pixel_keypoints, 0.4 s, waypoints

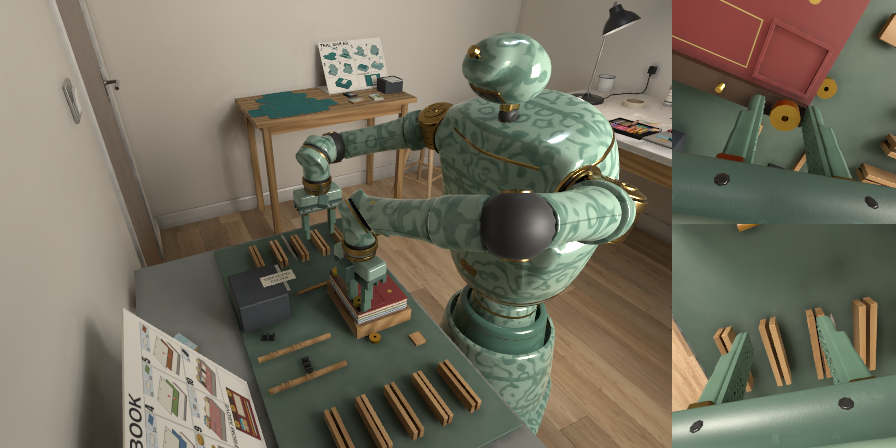R -43 17 1063, 1 84 54, -91 23 -34, 55. L 48 157 869, 2 84 54, 57 43 -70, 34. Base. Camera 699, -2 -84 -54

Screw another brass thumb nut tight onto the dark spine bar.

R480447499496503499469514499 L522542499524614512519606486 B500500500
